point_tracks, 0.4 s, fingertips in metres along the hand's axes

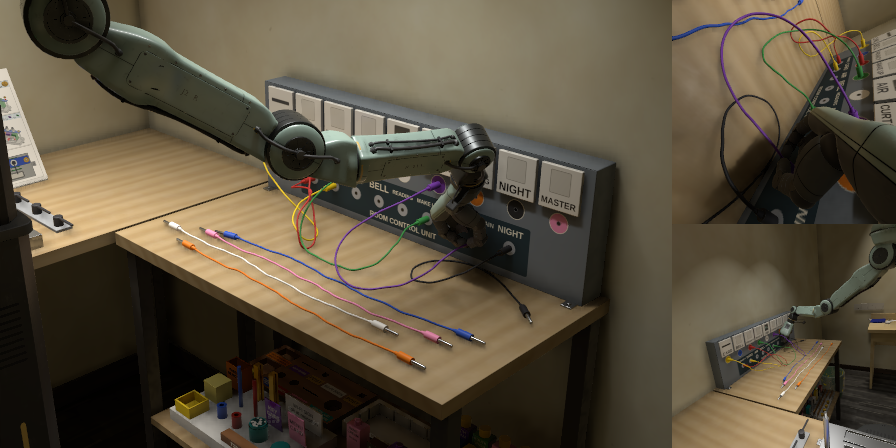R 271 42 1831, 51 74 44, -61 -5 79, 0, tips 24 47 128, 26 66 131, 8 53 81, -14 50 72. Camera 1620, 0 -92 -39
0: (444.1, 198.8, 1.779)
1: (475.1, 244.7, 1.823)
2: (467.8, 244.0, 1.839)
3 thumb: (0.024, 0.047, 0.128)
4 index: (0.026, 0.066, 0.131)
5 middle: (0.008, 0.053, 0.081)
6 ring: (-0.014, 0.050, 0.072)

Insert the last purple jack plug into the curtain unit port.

0: (442.4, 198.1, 1.776)
1: (473.7, 244.1, 1.820)
2: (466.4, 243.4, 1.836)
3 thumb: (0.022, 0.043, 0.127)
4 index: (0.025, 0.070, 0.129)
5 middle: (0.008, 0.053, 0.084)
6 ring: (-0.014, 0.050, 0.075)
